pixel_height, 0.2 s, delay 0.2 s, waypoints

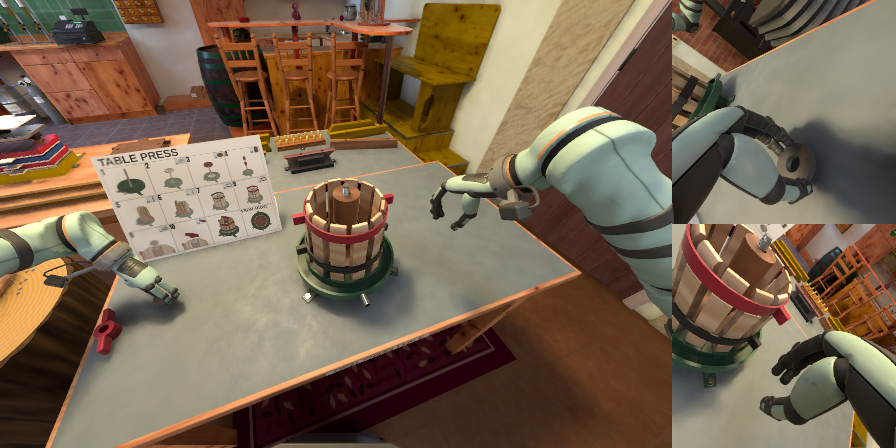R 208 296 305, 0 100 0, -51 0 86, 23, tips 12 21 104, 20 57 105, 6 57 105. L -415 492 253, 2 100 0, -96 2 27, 37, tips 13 -14 105, 20 -64 106, 5 -64 105. Base. Head 0 32. Camera 518, -1 71 70, 100 1 0

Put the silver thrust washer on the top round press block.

R447218222500500500501t500500500i500501501m500500500 L172280075501500499486t501489499i499505499m500505499 B500500500 E499500
